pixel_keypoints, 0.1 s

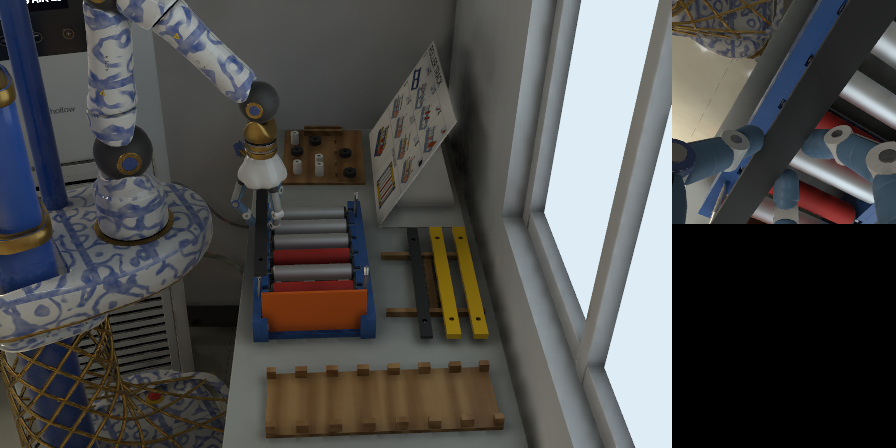R -139 -9 1650, -1 83 56, 100 -3 6, 27, tips 0 -23 146, 17 12 145, -17 12 145. Base. Camera 1071, 0 -82 -57

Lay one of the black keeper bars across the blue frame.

R425415502418494502435494502t500506498i497497499m503496499 B500500500
